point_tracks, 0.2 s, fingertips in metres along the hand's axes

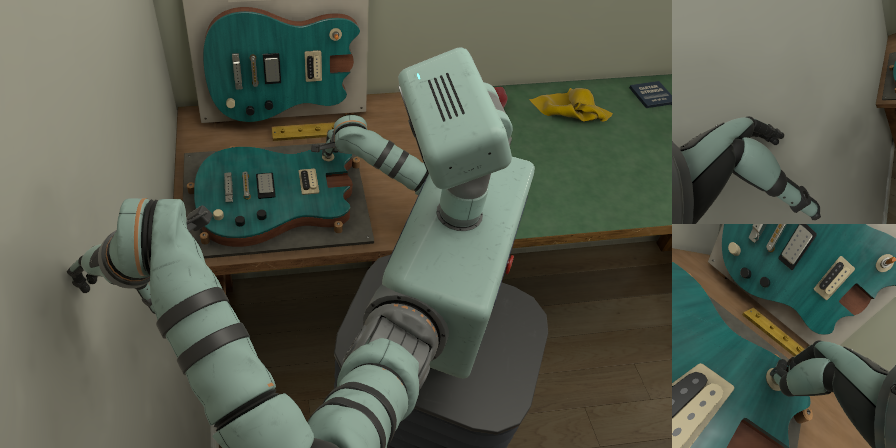R -15 -174 1676, -17 62 77, -8 -78 61, 0, tips 29 54 85, 17 35 53, 4 34 53. L -270 88 810, -2 64 77, 92 31 -24, 81, tips 13 10 103, 18 -89 104, 4 -90 105. Base. Camera 1223, 2 -65 -76
0: (337.2, 122.3, 1.584)
1: (329.4, 159.1, 1.670)
2: (328.8, 153.6, 1.682)
3 thumb: (0.029, 0.054, 0.085)
4 index: (0.017, 0.035, 0.053)
5 middle: (0.004, 0.034, 0.053)
10: (94.8, 232.4, 0.718)
11: (154.7, 306.2, 0.798)
12: (87.3, 279.7, 0.822)
13 thumb: (0.013, 0.010, 0.103)
14 index: (0.018, -0.089, 0.104)
15 middle: (0.004, -0.090, 0.105)
base: (0.000, 0.000, 0.000)

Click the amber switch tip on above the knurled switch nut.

0: (337.4, 122.9, 1.585)
1: (329.6, 159.6, 1.671)
2: (329.1, 154.1, 1.684)
3 thumb: (0.029, 0.055, 0.086)
4 index: (0.017, 0.035, 0.054)
10: (94.6, 232.5, 0.718)
11: (154.6, 306.2, 0.798)
12: (87.2, 279.7, 0.822)
15 middle: (0.003, -0.090, 0.105)
